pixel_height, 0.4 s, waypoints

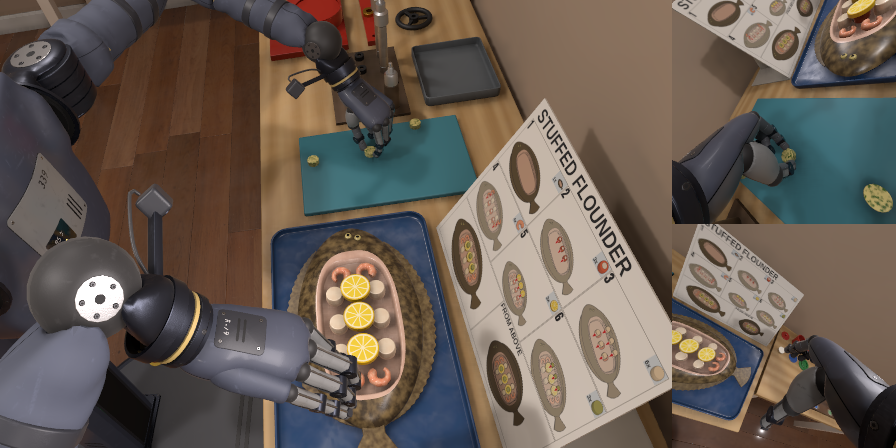R -106 514 226, 0 100 0, 100 0 0, 96, tips 15 -12 123, 21 106 124, 4 106 125, -13 107 122, -28 104 102. L -22 790 810, -1 100 0, -78 0 63, 8, tips 15 -30 124, 16 -62 125, 6 -44 71, -10 -40 63, -21 -40 56. Base. Camera 824, -9 78 62, 99 11 0

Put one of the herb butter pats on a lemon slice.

R285376310 L367149073500500500492t501489497i501512496m500500495r500500497l500500497 B500500500
